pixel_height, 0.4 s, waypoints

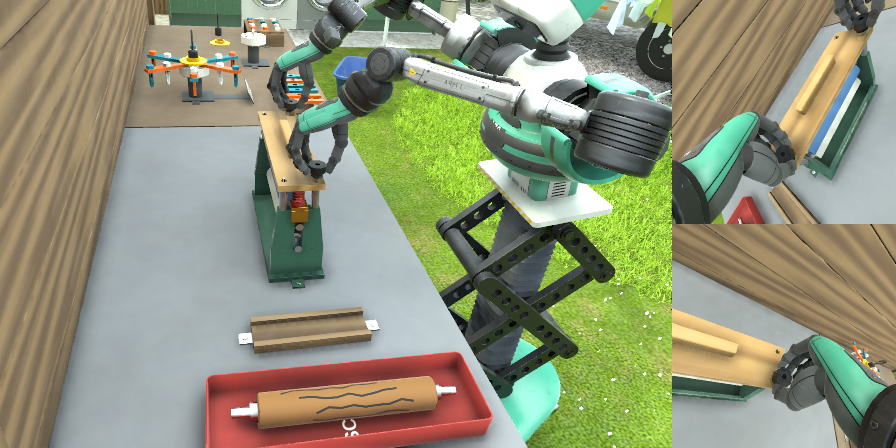R -63 423 1114, 1 100 0, -100 1 9, 24, tips 15 29 124, 21 68 125, 3 68 125, -13 64 121, -28 66 109. L 5 422 828, 0 100 -1, 95 0 -30, 22, tips 16 -28 124, 22 -65 126, 3 -67 125, -13 -60 122, -28 -61 110. Base. Camera 664, 5 55 83, 100 -8 0

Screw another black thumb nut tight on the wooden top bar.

R289102241501599500485t501511497i499493499m500495498r500500500l500500500 L317164242500598500485t500489497i499509498m500505499r500500500l500500500 B500500500
